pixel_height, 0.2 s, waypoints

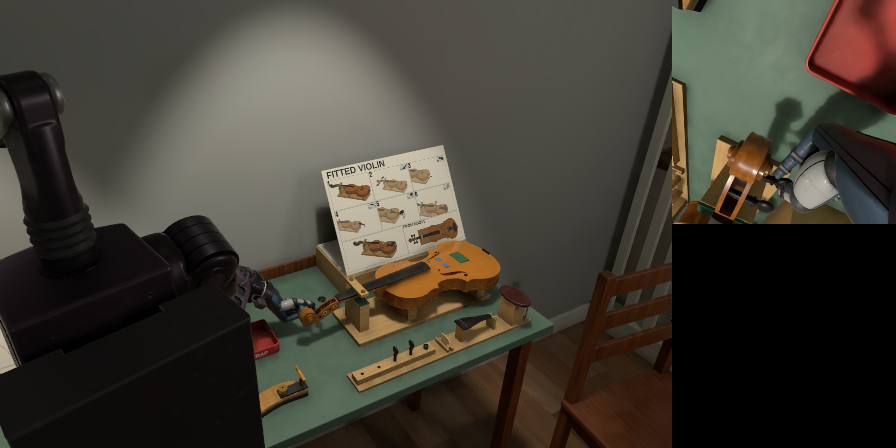R -75 836 1063, 98 6 20, -8 99 9, 0, tips 3 33 102, 14 45 106, 5 38 53, -8 36 47, -19 35 43. Base. Camera 903, -1 49 87, 100 1 0

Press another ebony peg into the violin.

R311309067499501499500t514529484i508466478m500500500r500500500l500500501 B500500499
